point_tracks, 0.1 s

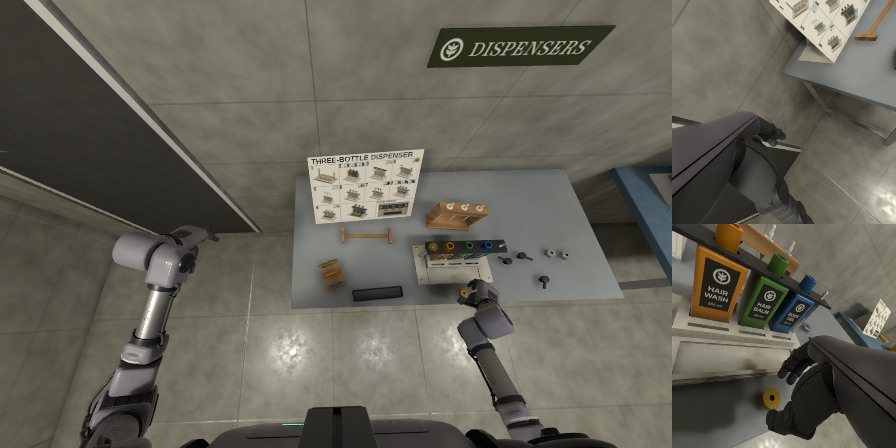R 494 257 836, 0 36 93, 63 -73 28, 44, tips 15 17 124, 23 76 125, 5 76 125, -11 40 66, -27 37 59. L -411 90 691, -22 56 80, -24 77 -60, 96, tips 15 12 123, 26 -105 124, 5 -106 125, -16 -106 122, -40 -102 103. Base. Camera 917, 0 -36 -93
0: (487.8, 289.1, 0.724)
1: (463.4, 298.8, 0.827)
2: (471.3, 285.0, 0.845)
3: (0.015, 0.017, 0.124)
4: (0.023, 0.076, 0.125)
5: (0.005, 0.076, 0.125)
6: (-0.011, 0.040, 0.066)
7: (-0.027, 0.037, 0.059)
10: (190.2, 231.7, 0.595)
11: (190.2, 268.9, 0.656)
12: (212.5, 237.1, 0.726)
13: (0.015, 0.012, 0.123)
14: (0.026, -0.105, 0.124)
15: (0.005, -0.106, 0.125)
16: (-0.016, -0.106, 0.122)
17: (-0.040, -0.102, 0.103)
base: (0.000, 0.000, 0.000)

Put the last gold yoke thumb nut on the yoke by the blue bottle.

0: (483.8, 289.3, 0.742)
1: (460.4, 298.8, 0.845)
2: (468.2, 285.2, 0.863)
4: (0.023, 0.076, 0.126)
10: (190.1, 231.7, 0.594)
11: (190.1, 268.9, 0.656)
12: (212.4, 237.0, 0.725)
